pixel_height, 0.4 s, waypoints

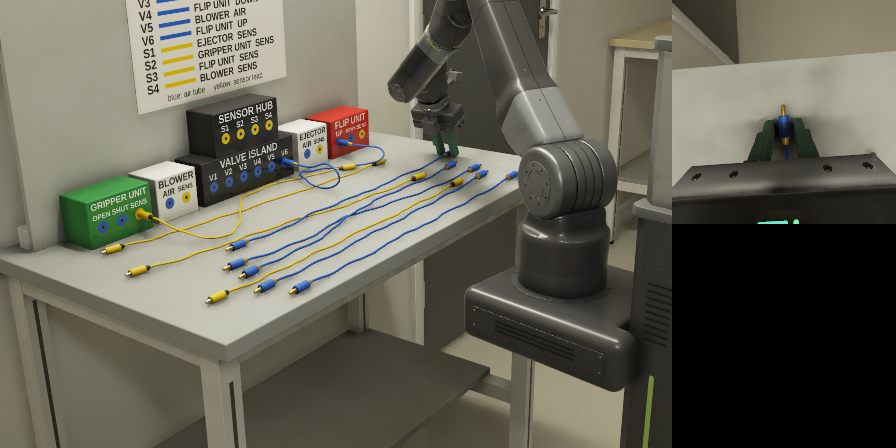R 233 574 2020, 25 91 32, 78 0 -62, 26. Base. Camera 589, -1 35 94, 100 4 0

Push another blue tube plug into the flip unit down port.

R447150015500500500474 B500500500
